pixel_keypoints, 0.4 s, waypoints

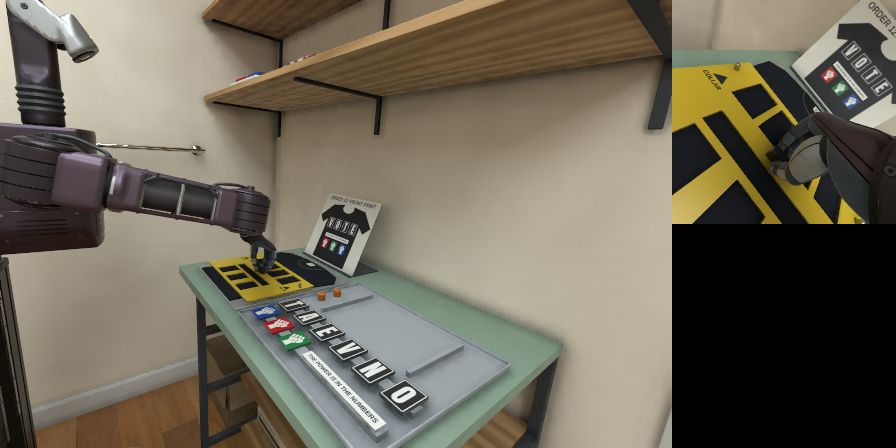R -239 137 1004, -12 98 15, 63 -5 78, 8, tips 13 29 104, 18 50 104, 4 47 105, -10 44 102, -23 46 92. Camera 1186, 6 -98 -21

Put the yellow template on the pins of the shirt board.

R427508500419564496428562503t500497500i500503500m500503501r499503500l500504500
